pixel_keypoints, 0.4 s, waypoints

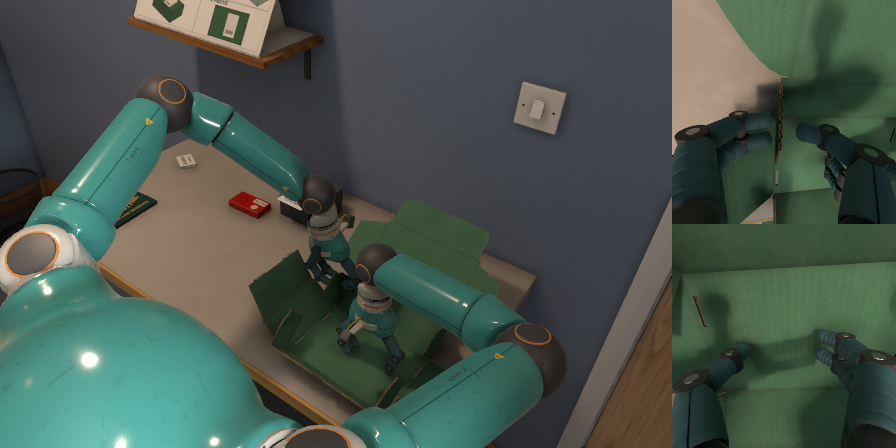R 64 251 1079, -2 79 62, -78 -40 48, 72, tips 0 -45 145, 12 44 146, -12 43 146. L 7 125 1174, 19 76 62, 77 28 -57, 22, tips 0 20 129, 12 -19 131, -12 -19 131. Base. Camera 871, 2 -79 -61

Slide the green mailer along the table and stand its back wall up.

R536637506553722503512683506t500500500i500500501m500503501 L491525501508592504497584499t500494500i500505500m500505500 B500500500
